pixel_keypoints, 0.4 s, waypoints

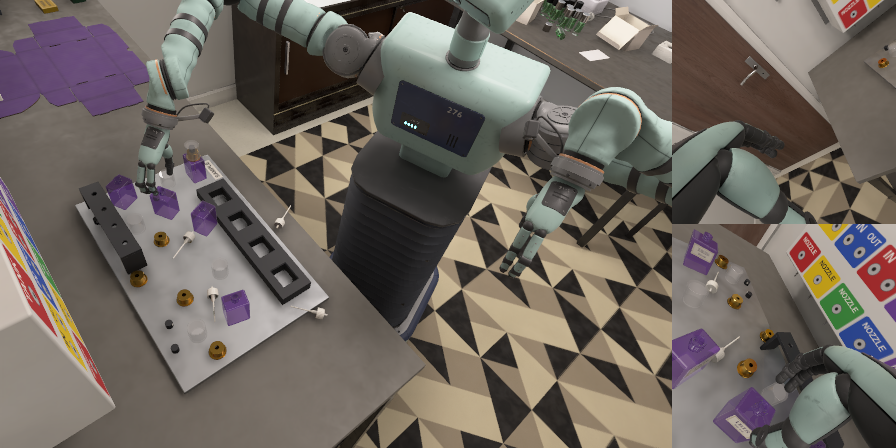R -362 -90 879, -14 62 77, -33 71 -63, 49, tips 13 9 105, 20 70 105, 5 70 105. L 270 32 635, -14 62 77, 49 -63 60, 81, tips 13 10 103, 18 -89 104, 3 -90 105. Base. Camera 784, 14 -62 -77

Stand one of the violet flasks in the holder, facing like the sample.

R316396542337441539317476536t500500500i500500500m500500500 L722448500 B500500500
